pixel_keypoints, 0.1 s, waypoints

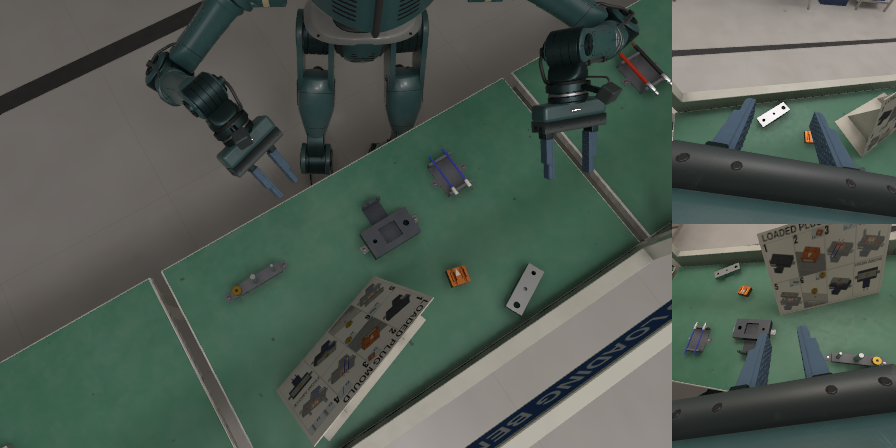R -98 -75 870, 59 67 45, -66 72 -22, 31. L 422 -100 840, 16 94 29, -98 18 -5, 63. Base. Camera 1117, 1 -29 -96

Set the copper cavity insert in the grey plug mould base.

R402391516450452521429478524 L710353527688453539729442540 B500500500
